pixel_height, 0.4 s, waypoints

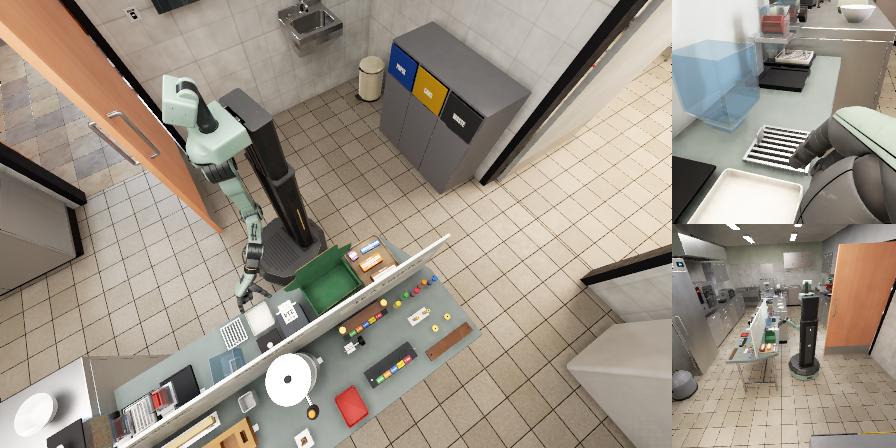R -428 1275 197, 31 81 -50, -85 0 -52, 80, tips 19 -12 148, 19 124 149, 8 52 89, -13 49 80. Base. Camera 1353, -4 91 42, 100 4 0

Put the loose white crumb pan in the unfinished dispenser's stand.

R258315026500500500499t500500500i500500500m500500500r500500500 B500500500
